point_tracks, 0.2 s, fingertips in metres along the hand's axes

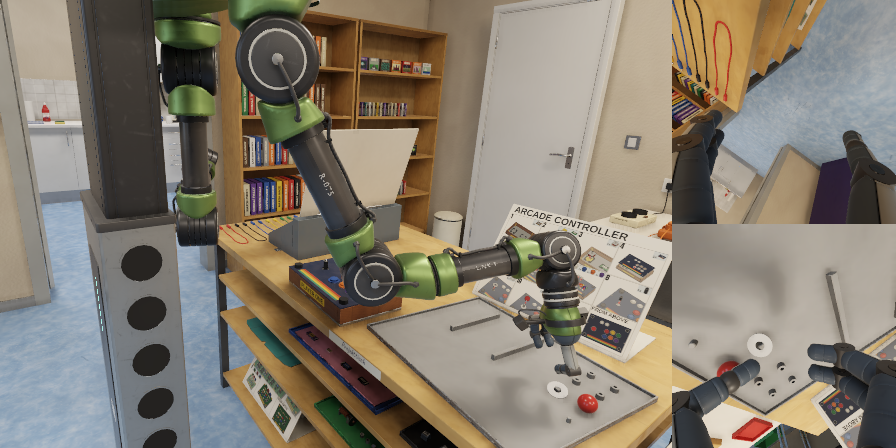R 433 271 860, 12 81 57, -7 -57 82, 46, tips 0 -32 129, 12 31 130, -12 31 130. L -500 -24 1462, -20 64 74, -51 58 -63, 126, tips 0 75 145, 12 -74 147, -12 -74 147. Base. Camera 1366, 4 -96 -29
0: (560.2, 316.6, 0.791)
1: (557.9, 371.4, 0.833)
2: (542.1, 344.6, 0.887)
3 thumb: (0.000, -0.032, 0.129)
4 index: (0.012, 0.031, 0.130)
5 middle: (-0.012, 0.031, 0.130)
10: (187.3, 191.9, 1.373)
11: (173.3, 228.6, 1.416)
12: (204.4, 204.3, 1.509)
13 thumb: (0.000, 0.075, 0.145)
14 index: (0.012, -0.074, 0.147)
15 middle: (-0.012, -0.074, 0.147)
base: (0.000, 0.000, 0.000)

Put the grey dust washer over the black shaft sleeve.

0: (572.6, 323.6, 0.777)
1: (569.0, 379.0, 0.818)
2: (554.3, 350.7, 0.872)
3 thumb: (0.000, -0.033, 0.129)
4 index: (0.012, 0.031, 0.131)
